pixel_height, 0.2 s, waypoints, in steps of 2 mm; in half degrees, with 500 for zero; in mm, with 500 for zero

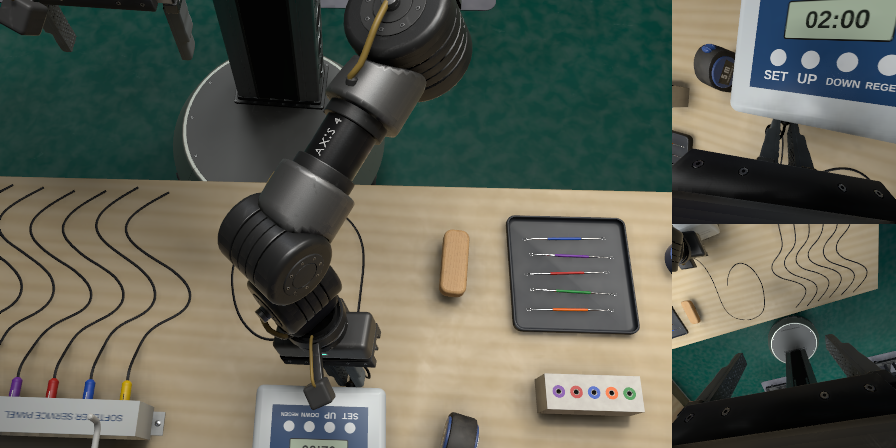R -214 523 409, 0 100 0, -100 0 9, 110. L 5 829 134, 27 92 -28, -95 31 9, 12. Camera 1694, -1 93 38, 100 1 0

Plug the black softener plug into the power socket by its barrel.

R124041585500500500500 L349378432499500500488
